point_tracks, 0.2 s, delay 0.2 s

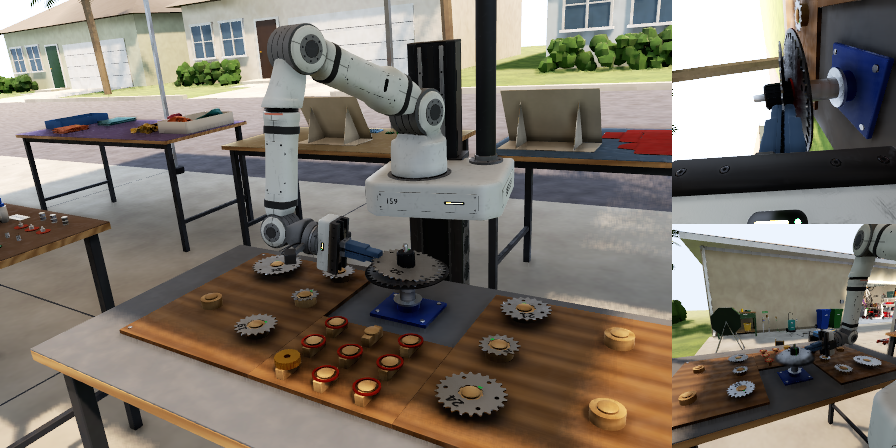R 77 62 1093, 87 23 -44, -4 92 39, 1. Base. Camera 514, -9 -94 -32
0: (321.8, 240.0, 1.146)
1: (374.6, 249.9, 1.089)
2: (373.8, 259.6, 1.097)
base: (0.000, 0.000, 0.000)

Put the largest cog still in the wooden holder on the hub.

0: (321.7, 239.7, 1.145)
1: (374.7, 246.8, 1.086)
2: (373.5, 262.0, 1.099)
